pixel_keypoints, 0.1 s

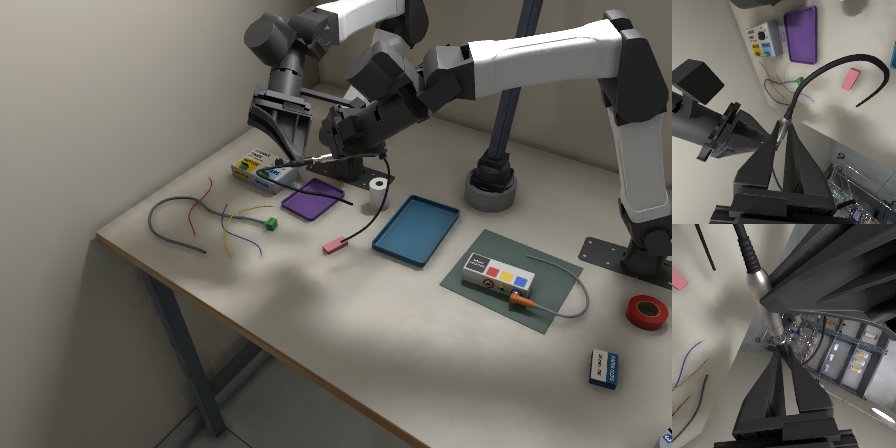R -61 -109 928, -11 93 -35, 29 -30 -91, 11. L 13 -120 944, -67 30 68, 30 95 -12, 13. Camera 740, -7 -75 -66

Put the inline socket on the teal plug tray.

R472310500462406495465397505 L558348500508402501505384499
